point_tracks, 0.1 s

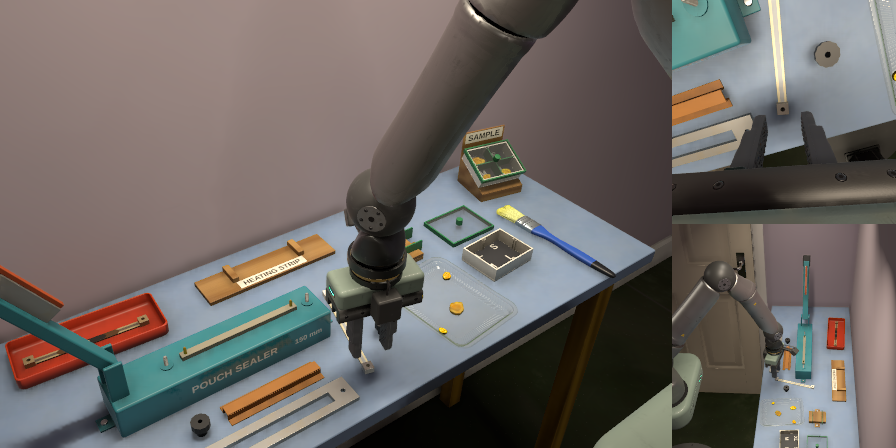R 45 154 874, -2 80 59, 93 -20 30, 33. Camera 685, 1 -81 -58
0: (374.8, 271.5, 0.802)
1: (350.9, 346.7, 0.866)
2: (388.0, 336.5, 0.882)

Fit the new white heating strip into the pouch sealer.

0: (373.8, 273.8, 0.806)
1: (350.8, 348.7, 0.869)
2: (387.8, 338.5, 0.885)
